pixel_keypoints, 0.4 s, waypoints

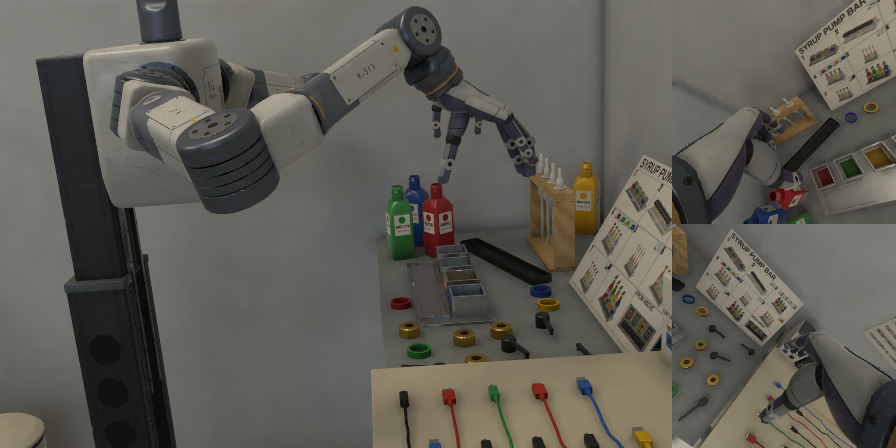R 213 -76 1121, 8 96 26, 99 -12 11, 96, tips 15 -12 123, 21 106 124, 4 106 125, -13 107 122, -28 104 102. L 260 -201 1660, 8 96 26, -100 9 -4, 48, tips 15 -3 125, 16 -89 126, 6 -43 74, -10 -40 66, -21 -39 59. Base. Camera 587, -9 -96 -26

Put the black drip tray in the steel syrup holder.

R643295500t500500500i500500500m500500500r500500500l500500500 L643365540629448537660442542t500502500i500497499m500500500r500500500l500500500 B500500500
